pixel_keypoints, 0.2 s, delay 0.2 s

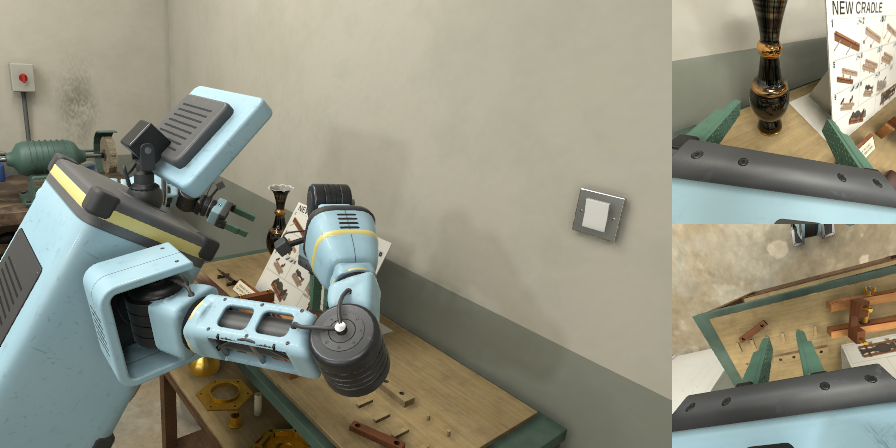R -28 160 979, -7 95 30, -59 -29 75, 32. L -289 3 1679, 90 42 14, -5 42 -91, 110. Base. Camera 1487, 7 -95 -30

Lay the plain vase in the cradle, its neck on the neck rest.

R489536500 L385484508418513515419494516
